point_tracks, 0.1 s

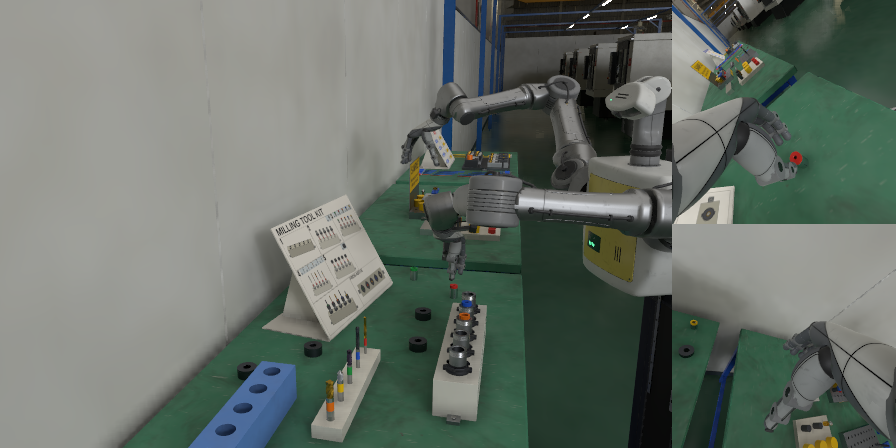R 275 -207 1942, 3 97 25, -73 -15 67, 104, tips 9 -10 133, 25 112 135, 7 113 135, -11 113 131. L 330 134 1636, 3 97 25, -42 24 -88, 36, tips 14 -25 134, 26 -76 135, 7 -77 135, -11 -44 71. Base. Camera 627, -2 -97 -25
0: (418.9, 123.4, 1.912)
1: (434.5, 161.8, 1.901)
2: (403.5, 158.7, 1.984)
3: (0.009, -0.010, 0.133)
4: (0.025, 0.112, 0.135)
5: (0.007, 0.113, 0.135)
6: (-0.011, 0.113, 0.131)
10: (454.8, 229.5, 1.606)
11: (451.5, 274.5, 1.612)
12: (456.4, 268.1, 1.661)
13: (0.014, -0.025, 0.134)
14: (0.026, -0.076, 0.135)
15: (0.007, -0.077, 0.135)
16: (-0.011, -0.044, 0.071)
base: (0.000, 0.000, 0.000)

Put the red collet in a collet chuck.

0: (419.1, 123.4, 1.912)
1: (434.6, 161.8, 1.901)
2: (403.6, 158.8, 1.983)
10: (454.1, 234.9, 1.612)
11: (450.4, 279.6, 1.618)
12: (455.4, 273.2, 1.667)
13: (0.015, -0.024, 0.134)
16: (-0.011, -0.044, 0.070)
